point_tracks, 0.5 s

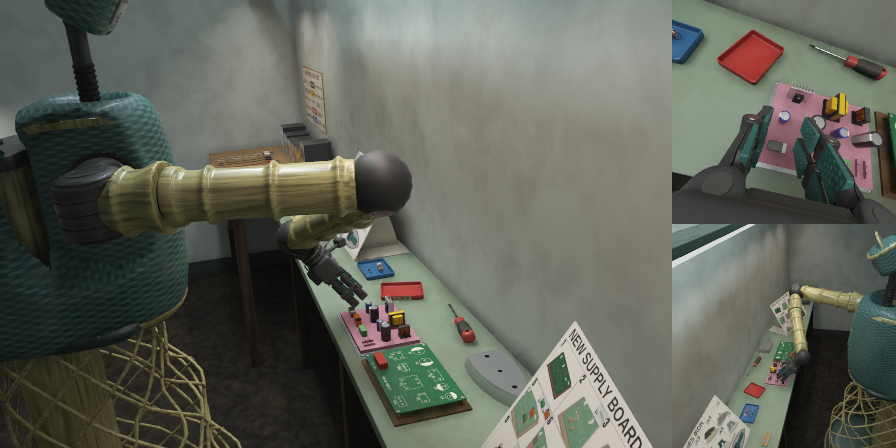R 47 182 1558, 65 65 39, 23 31 -92, 38. Camera 778, -7 -94 -34
0: (322.6, 263.7, 1.512)
1: (350.0, 287.6, 1.585)
2: (355.8, 297.0, 1.531)

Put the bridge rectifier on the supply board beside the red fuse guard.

0: (323.0, 267.7, 1.516)
1: (350.3, 291.2, 1.589)
2: (356.1, 300.7, 1.536)
